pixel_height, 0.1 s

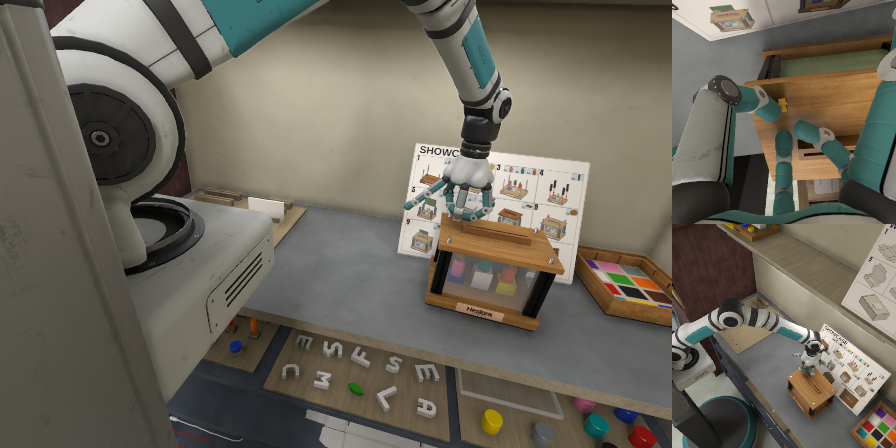R 308 312 670, 0 100 0, 19 0 -98, 20, tips 0 -18 133, 113 -37 129, 10 15 132, -11 15 132, -113 -37 129. Base. Camera 486, 3 46 89, 100 -6 0

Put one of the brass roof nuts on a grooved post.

R458215177500500500501t500500500i500500500m500500500r500500500l500500500 B500500500
